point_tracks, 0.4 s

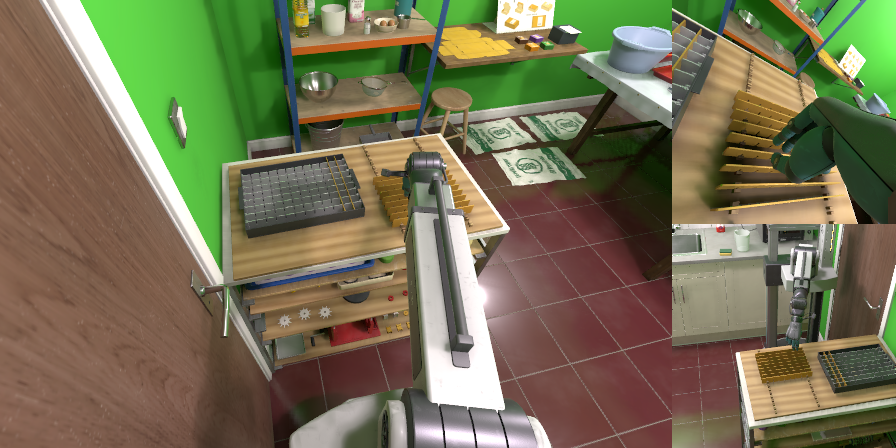R 214 -103 978, 0 60 80, 22 -78 58, 7, tips 15 36 122, 24 59 122, 6 58 122, -9 31 78, -18 32 70. Base. Head -10 50. Camera 1673, 0 -64 -77
0: (413.7, 158.8, 0.882)
1: (405.6, 192.2, 0.970)
2: (406.4, 185.6, 0.986)
3: (0.015, 0.036, 0.122)
4: (0.024, 0.059, 0.122)
5: (0.006, 0.058, 0.122)
6: (-0.009, 0.031, 0.078)
7: (-0.018, 0.032, 0.070)
base: (0.000, 0.000, 0.000)
head: (-0.170, 0.878)

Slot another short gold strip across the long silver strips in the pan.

0: (439.3, 165.9, 0.864)
1: (429.6, 199.0, 0.953)
2: (427.1, 191.9, 0.969)
3: (0.014, 0.036, 0.122)
5: (0.006, 0.059, 0.122)
6: (-0.008, 0.031, 0.078)
7: (-0.018, 0.032, 0.071)
